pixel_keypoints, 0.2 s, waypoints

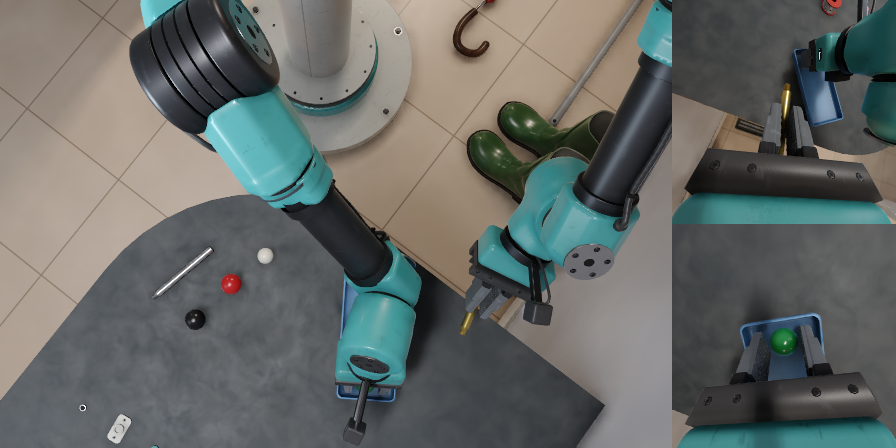R 46 236 915, -3 51 86, -100 -7 0, 40. L 196 105 822, -39 70 59, -90 -43 -9, 11. Camera 1759, 0 -10 -100

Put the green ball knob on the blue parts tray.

R535692500549732500507728500 L693523500636608500648617499
